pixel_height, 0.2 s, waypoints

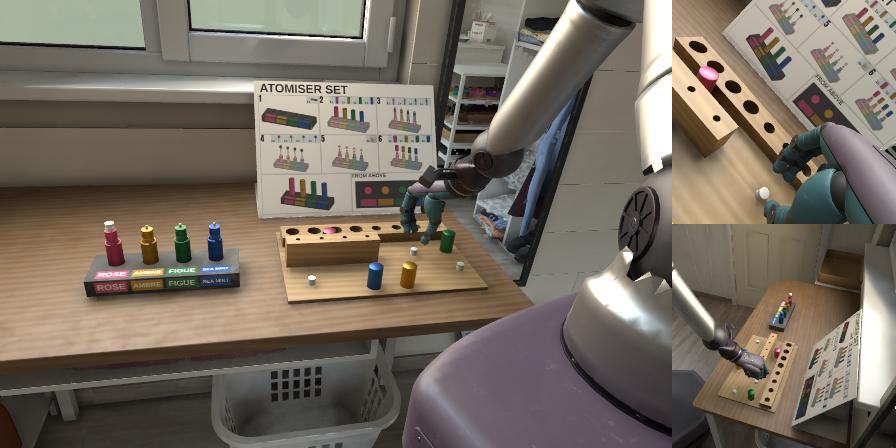R 185 419 768, -3 100 5, -48 -6 87, 27, tips 15 25 124, 24 68 126, 7 67 125, -10 40 66, -21 39 59. Camera 479, 3 47 88, 100 -7 0

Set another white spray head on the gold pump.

R416238044501500500487t501509499i500495499m500495499r500500497l500501497
